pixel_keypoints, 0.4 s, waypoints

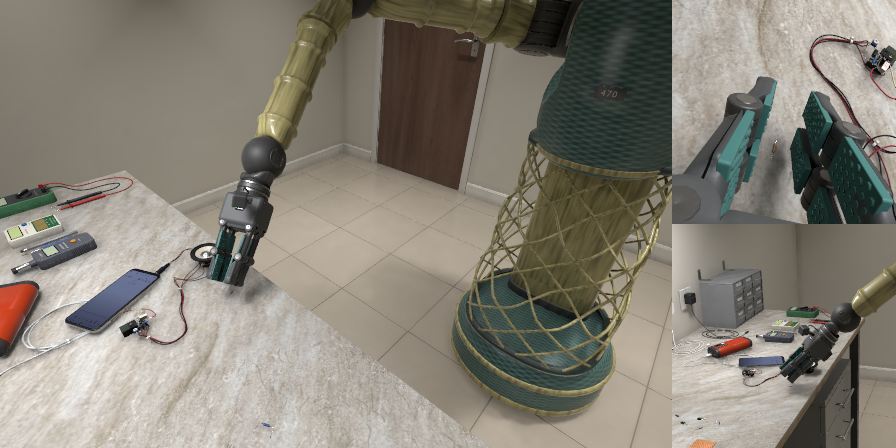R -199 90 663, -25 94 -21, -94 -18 30, 24. Camera 481, -1 -85 -53

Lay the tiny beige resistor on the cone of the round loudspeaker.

R412498510401594512381585513
